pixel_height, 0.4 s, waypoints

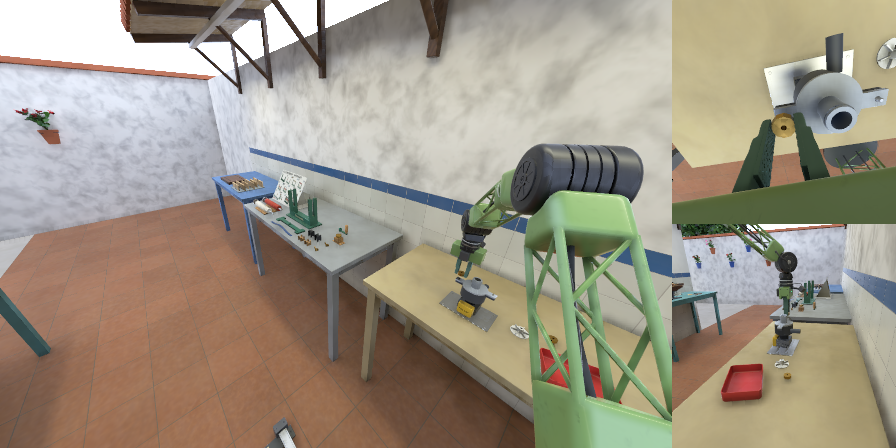R 519 594 745, 0 100 0, 69 0 -73, 25. Base. Camera 740, 0 43 90, 100 0 0

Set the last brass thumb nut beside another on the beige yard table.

R473269186500521500497
